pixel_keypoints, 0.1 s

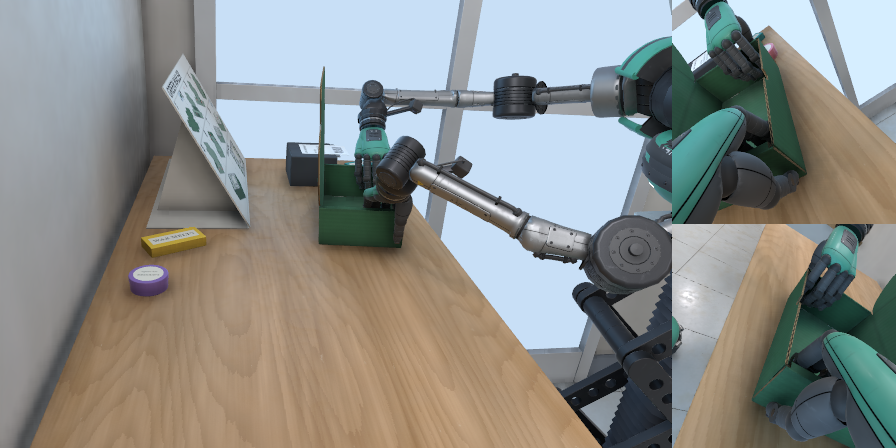R 102 -78 1222, 6 95 30, -5 30 -95, 7, tips 16 32 124, 20 53 125, 4 55 125, -13 56 121, -29 56 110. L 111 19 1011, 5 86 52, 10 51 -85, 13, tips 16 -40 124, 21 -66 125, 4 -69 125, -13 -68 121, -28 -81 109. Base. Camera 454, 8 -91 -41

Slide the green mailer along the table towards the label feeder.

R543369501544448498545451504t500502500i500499500m500500501r500499499l500499500 L559430502560525499557508504t500503500i500499500m500500499r500499500l500501500 B500500500
